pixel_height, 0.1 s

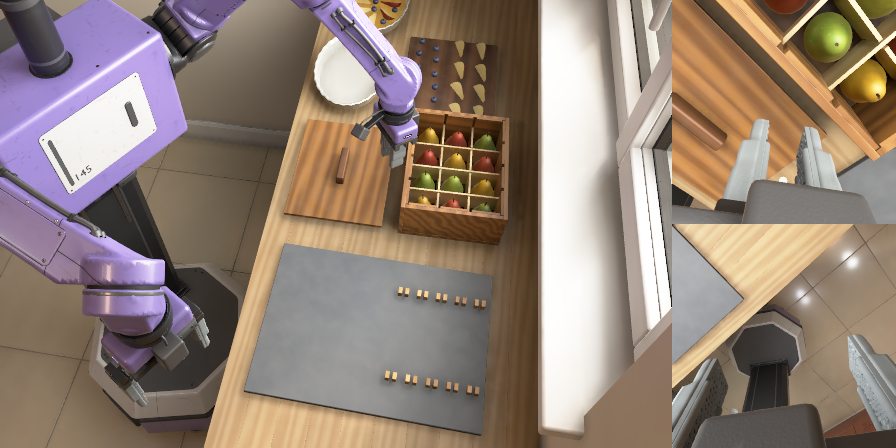R -221 806 325, 0 100 0, -66 0 -75, 94. L 107 1063 884, 1 100 0, 45 0 -89, 24. Base. Camera 1205, -1 83 56, 100 1 0

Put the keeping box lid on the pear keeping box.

R168364400500500500500 L379156140500466501500 B500500500
